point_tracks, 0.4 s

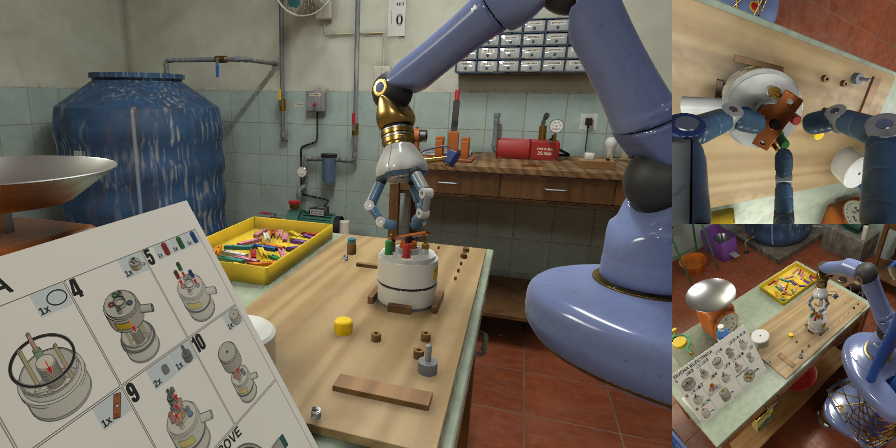R 126 7 878, 10 98 -16, -58 -7 -81, 38, tips 0 -27 133, 23 14 132, -23 13 133. Base. Camera 371, 1 -97 -25
0: (399.7, 160.4, 0.897)
1: (415.2, 228.0, 0.901)
2: (399.8, 225.7, 0.854)
3: (0.000, -0.027, 0.133)
4: (0.023, 0.014, 0.132)
5: (-0.023, 0.013, 0.133)
base: (0.000, 0.000, 0.000)

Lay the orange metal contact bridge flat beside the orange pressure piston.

0: (401.8, 168.7, 0.896)
1: (416.8, 236.6, 0.898)
2: (401.4, 233.9, 0.851)
5: (-0.024, 0.013, 0.133)
